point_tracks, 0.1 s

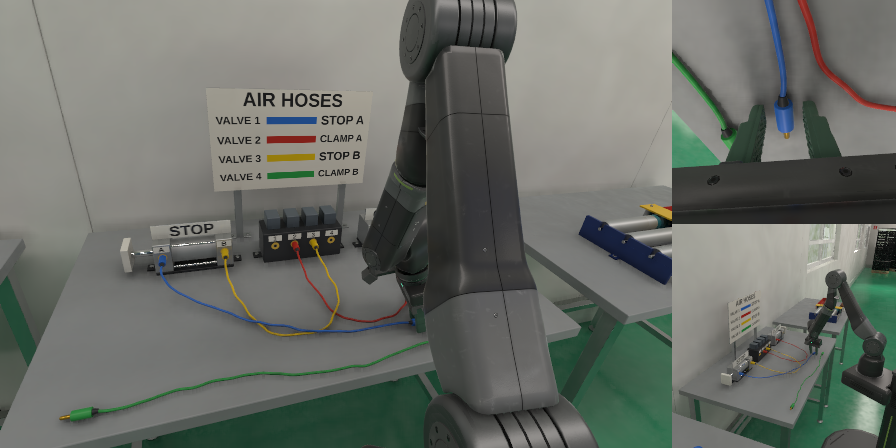R 176 207 824, 18 85 50, -15 -48 87, 32. Base. Camera 1423, 7 -88 -47
0: (412.0, 275.5, 0.764)
1: (420.7, 327.5, 0.801)
2: (412.6, 310.6, 0.846)
base: (0.000, 0.000, 0.000)

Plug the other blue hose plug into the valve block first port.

0: (412.2, 275.7, 0.764)
1: (418.2, 322.3, 0.815)
2: (415.0, 315.7, 0.833)
